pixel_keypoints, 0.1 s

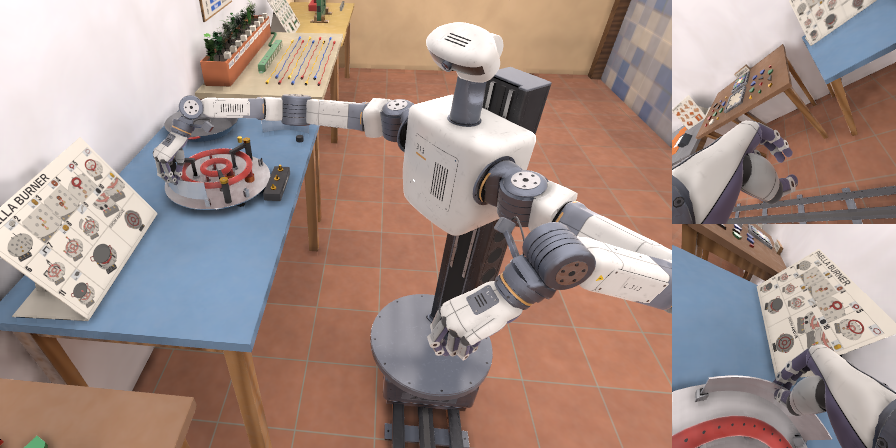R -494 -138 1315, -3 82 58, -64 43 -64, 0, tips 15 42 124, 24 52 126, 7 54 125, -10 43 56, -22 42 51. L 198 196 705, 0 77 63, 98 -12 14, 25, tips 15 -27 124, 24 -67 126, 7 -67 126, -10 -40 66, -21 -40 60. Base. Camera 819, -1 -78 -63

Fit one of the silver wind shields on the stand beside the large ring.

R332380502t503517493i498491496m499493497r500500500l501499501 L632603500630673500606679500t500500500m500500500r500500500l500500499 B500500500
